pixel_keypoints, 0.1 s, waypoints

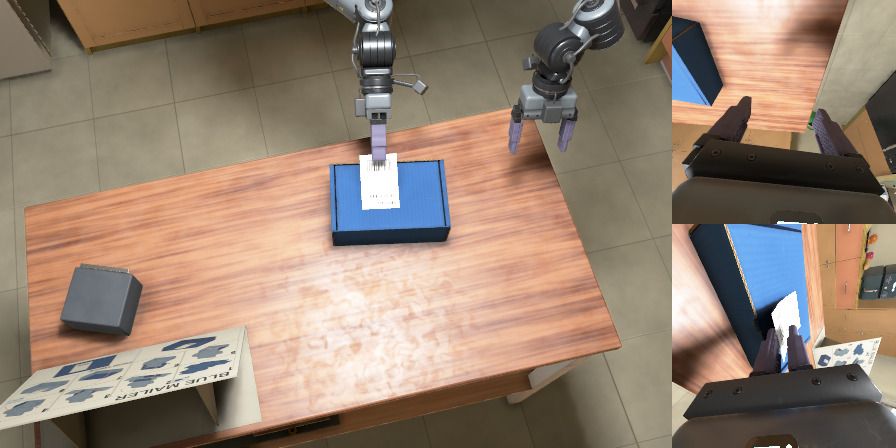R 88 -143 1388, 4 98 21, 0 21 -98, 15. L 399 -158 1339, 2 74 67, 100 -3 1, 87. Base. Camera 1343, -2 -39 -92

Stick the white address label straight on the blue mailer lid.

R540305491541393487542395497 L693315496692398493658389497 B500500500
